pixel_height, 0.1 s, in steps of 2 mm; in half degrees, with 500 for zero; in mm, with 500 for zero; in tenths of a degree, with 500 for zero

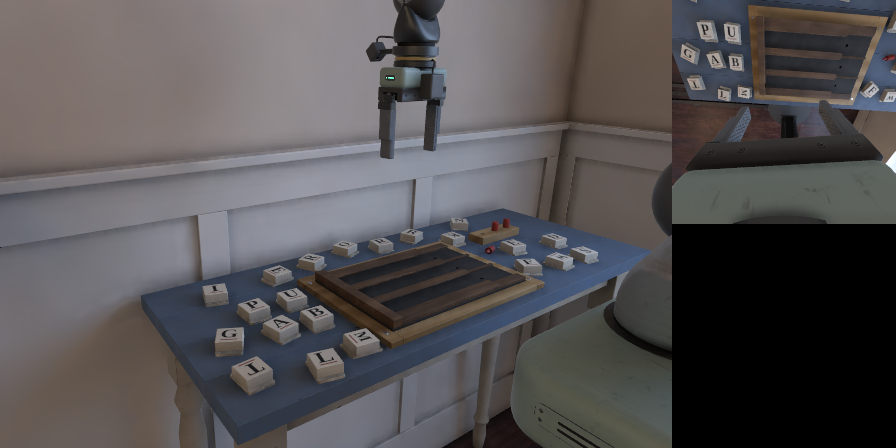R 120 131 797, 0 100 0, 72 0 70, 100. Base. Camera 1212, 0 31 95, 100 -1 0

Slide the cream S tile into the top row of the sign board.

R435154532500484500495 B500500500
